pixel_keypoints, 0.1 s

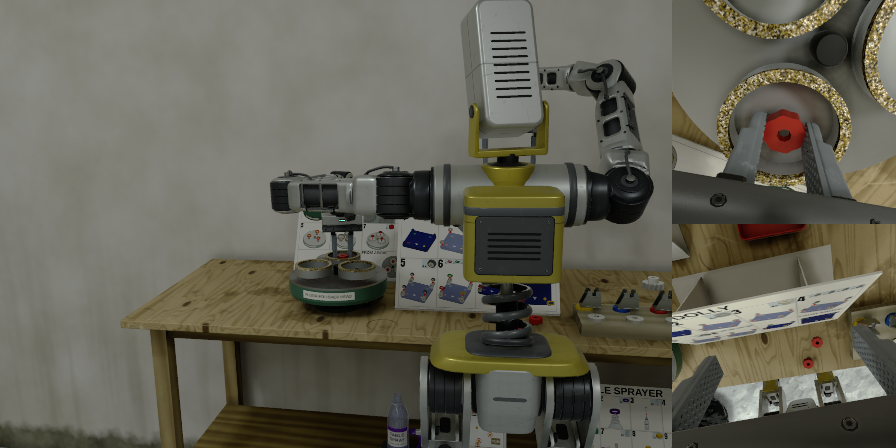R 455 -167 1708, 3 98 22, 99 1 -17, 110. L 19 89 1829, 3 98 21, -100 3 -3, 31. Base. Camera 594, -3 -98 -21

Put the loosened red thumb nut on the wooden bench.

R672335500 L505483500503546499510545501
